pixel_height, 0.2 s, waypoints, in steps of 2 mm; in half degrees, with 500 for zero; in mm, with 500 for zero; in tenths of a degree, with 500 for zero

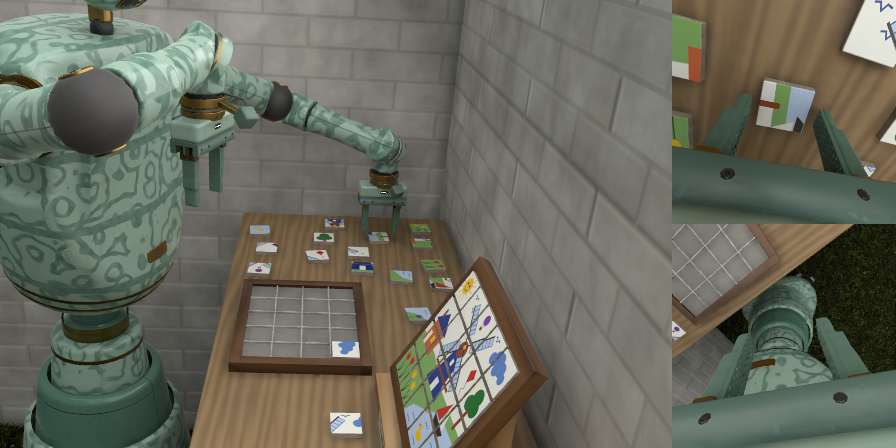R -182 401 1013, 0 100 -1, -35 -1 -94, 60. L 142 697 1559, 0 100 0, -100 0 -8, 60. Base. Camera 1504, 2 40 91, 100 -5 0

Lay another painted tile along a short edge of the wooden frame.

R204190552 L378232400500500500500 B500500500
